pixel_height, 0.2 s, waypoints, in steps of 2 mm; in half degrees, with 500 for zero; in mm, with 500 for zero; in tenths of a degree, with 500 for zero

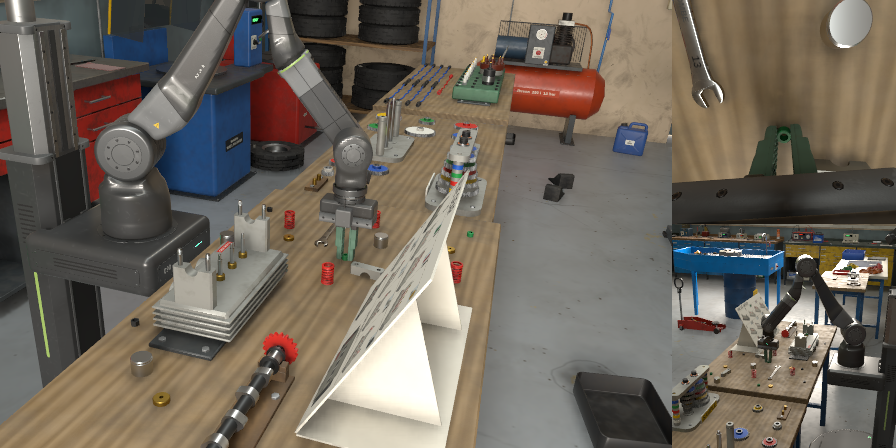R 51 566 1163, 0 100 0, 96 0 -28, 13. Base. Camera 1400, 2 40 92, 100 -5 0

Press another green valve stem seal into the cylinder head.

R345252417500500500487 B500500500
